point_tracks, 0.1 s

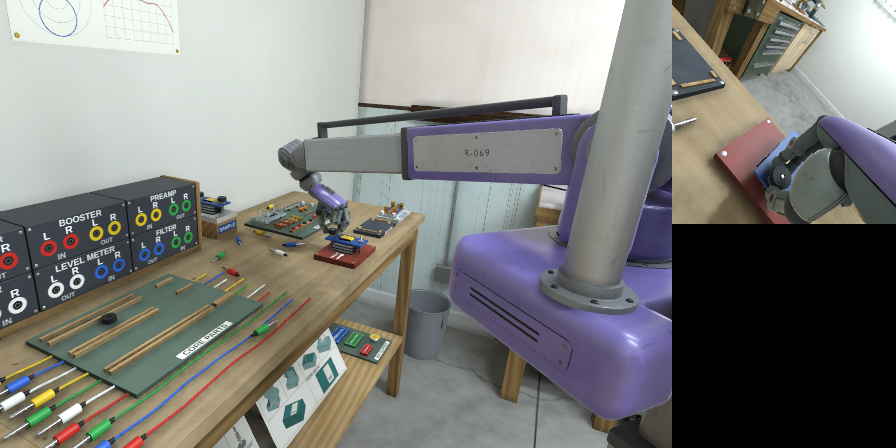R -10 16 1202, -5 95 32, 97 12 -19, 21, tips 15 30 122, 25 65 123, 6 66 123, -8 29 65, -17 31 57. Base. Camera 466, 5 -95 -32
0: (333.6, 186.5, 1.163)
1: (324.4, 227.8, 1.205)
2: (338.6, 229.6, 1.198)
3: (0.015, 0.030, 0.122)
4: (0.025, 0.065, 0.123)
5: (0.006, 0.066, 0.123)
6: (-0.008, 0.029, 0.065)
7: (-0.017, 0.031, 0.057)
base: (0.000, 0.000, 0.000)

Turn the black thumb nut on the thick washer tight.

0: (333.7, 186.2, 1.162)
1: (323.9, 228.6, 1.196)
2: (339.4, 228.2, 1.205)
3: (0.016, 0.027, 0.122)
4: (0.024, 0.067, 0.123)
5: (0.006, 0.068, 0.123)
7: (-0.016, 0.031, 0.058)
